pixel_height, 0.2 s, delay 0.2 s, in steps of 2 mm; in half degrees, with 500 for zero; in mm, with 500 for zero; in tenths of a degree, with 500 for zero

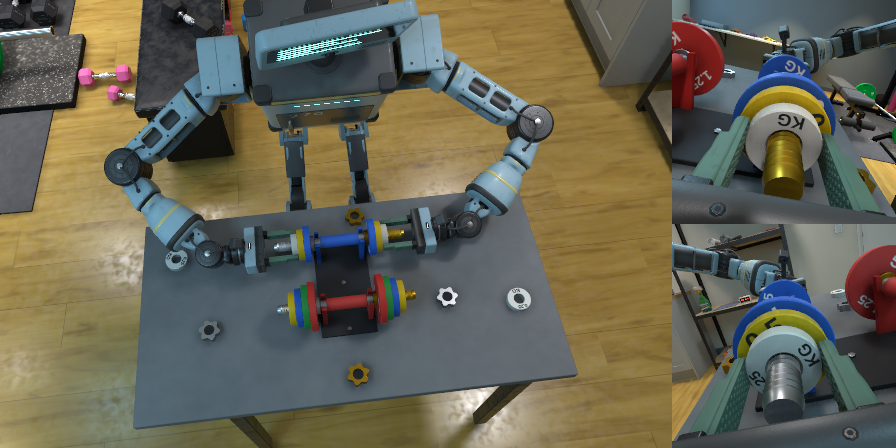R -142 1266 649, 99 0 12, 12 1 -99, 58. L 95 1266 676, -99 2 -11, -11 1 99, 58. Base. Camera 2151, -2 87 49, 100 2 0

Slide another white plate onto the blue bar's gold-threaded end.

R291244443500500500515 L385234443500500500515 B500500500
